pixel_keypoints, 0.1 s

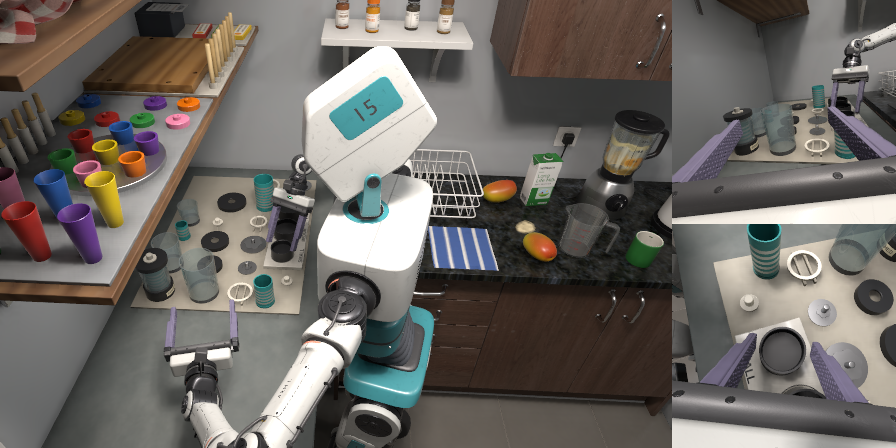R -175 60 1539, -27 95 16, -88 -31 35, 80. L -326 211 1176, -19 -63 75, 98 -11 16, 128. Base. Camera 1105, 1 -77 -64

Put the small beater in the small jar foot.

R449460475449519486433510477 L366687500 B500500500
